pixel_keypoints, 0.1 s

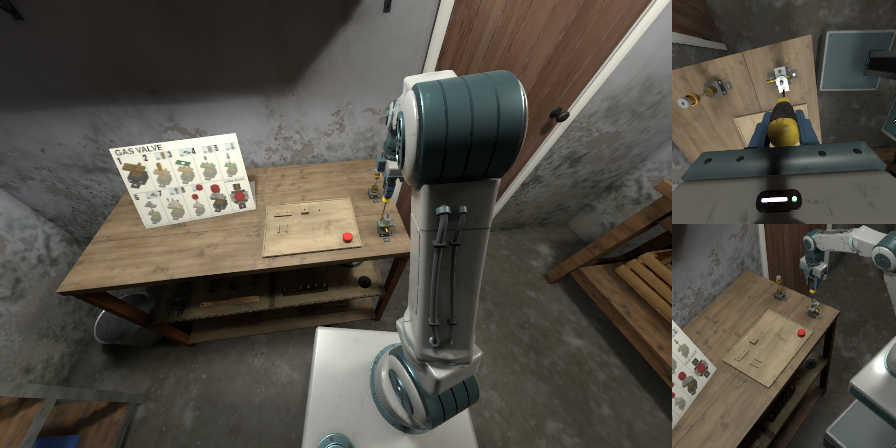R 160 -109 700, 0 64 77, 0 77 -64, 33. Camera 691, 0 -64 -77

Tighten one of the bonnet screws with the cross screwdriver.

R557397501546441493554452507
